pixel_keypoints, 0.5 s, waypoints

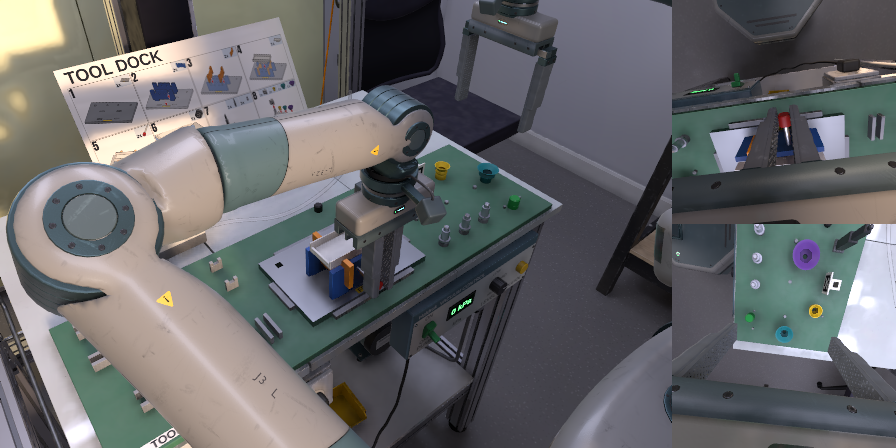R 271 -201 912, -2 76 65, -61 -52 60, 128. L 61 85 758, -1 76 65, -79 39 -47, 17. Base. Camera 1485, 2 -76 -65

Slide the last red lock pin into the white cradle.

R670223500 L547490501527598496554574505 B500500500
